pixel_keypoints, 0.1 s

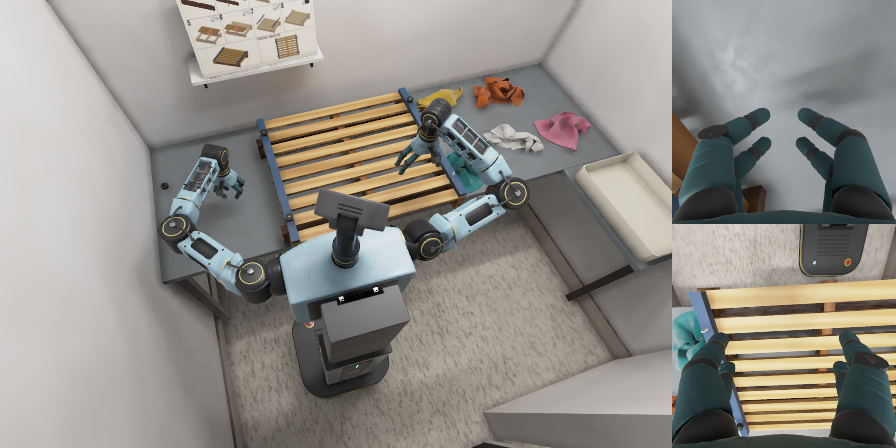R 275 -204 1169, -2 47 88, -96 22 -14, 112, tips 19 -66 131, 19 66 131, -19 66 131, -19 -66 131. L -404 -123 1346, -2 47 88, -100 -4 0, 28, tips 19 22 131, 19 -22 131, -19 -22 131, -19 22 132. Base. Camera 1245, 2 -47 -88

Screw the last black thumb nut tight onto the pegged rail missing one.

R589372499i500500500 L387423499388451499403451499i500501501m500501500r500500500 B506502502
